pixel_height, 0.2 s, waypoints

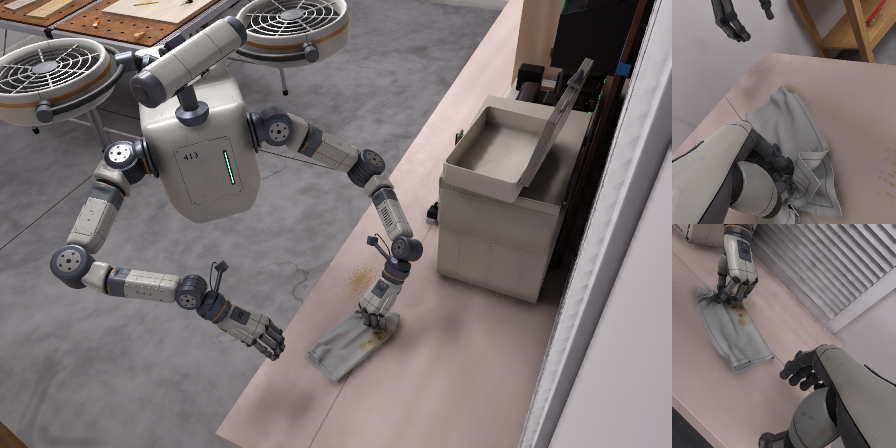R -265 1091 748, 13 99 -5, 96 -14 -25, 65, tips 15 7 124, 21 86 125, 4 87 125, -13 88 122, -28 90 109. L -6 1186 871, -4 100 -3, 73 5 68, 0, tips 15 -40 122, 23 -51 126, 3 -50 124, -12 -47 122, -28 -49 109. Camera 1207, -6 69 72, 100 9 0

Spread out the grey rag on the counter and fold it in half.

R263343116500500500501t500500500i500500500r500500500l500500500 L370313049500500500500t504472486i496520490m502509496r500499500l500499500
